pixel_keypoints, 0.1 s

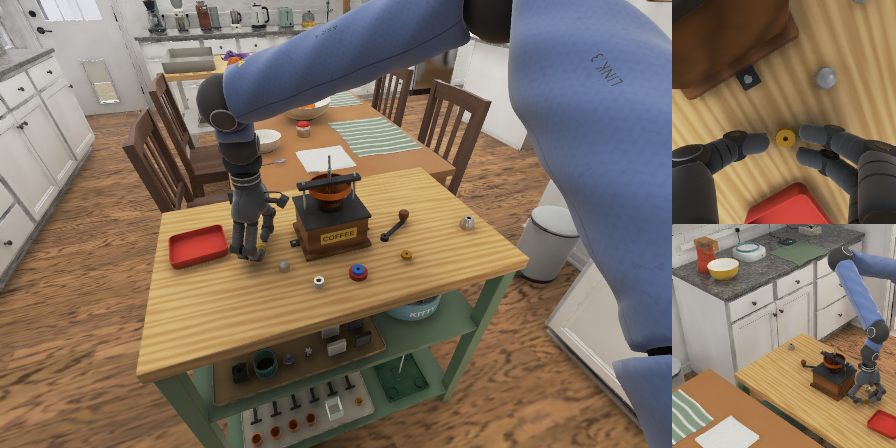R -185 56 752, 0 79 61, -22 60 -77, 32, tips 0 -28 159, 15 26 160, -15 26 160. Base. Head -3 38. Camera 526, 0 -79 -62

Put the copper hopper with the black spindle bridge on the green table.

R415463485428514490418537482t500499500i500501500m500502500 E501500
